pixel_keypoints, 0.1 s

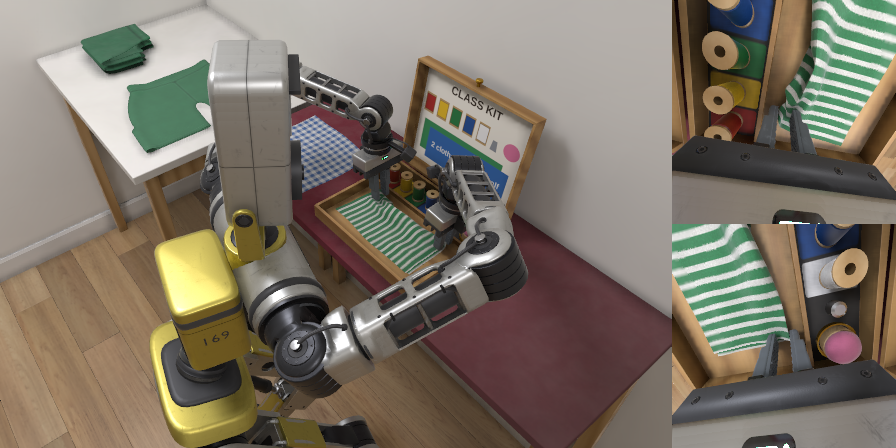R 230 36 1241, -5 64 77, 78 -45 42, 18. L 104 -76 1360, 10 77 63, -79 45 -42, 18. Base. Camera 934, -3 -71 -70

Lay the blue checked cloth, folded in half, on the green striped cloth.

R617465497 L540383497537453497549442497 B500500500
